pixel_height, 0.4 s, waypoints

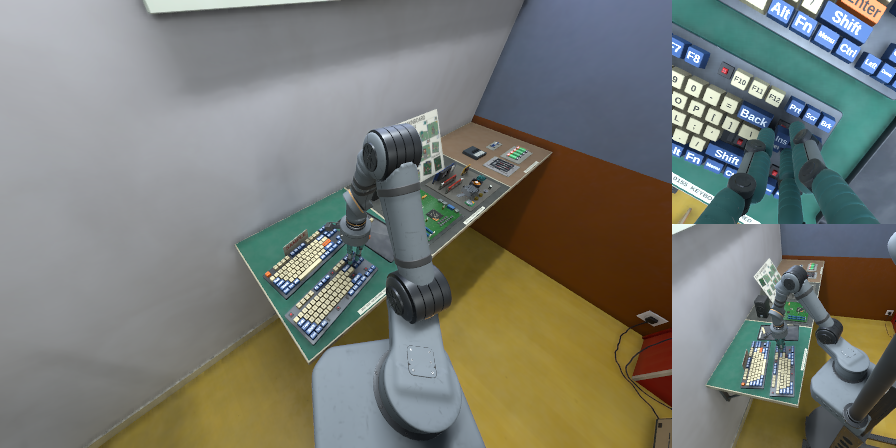R 63 734 487, 0 100 0, -49 0 87, 19. Base. Camera 791, 0 74 67, 100 0 0

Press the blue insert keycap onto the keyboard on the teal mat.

R351257054500503500496 B500500500
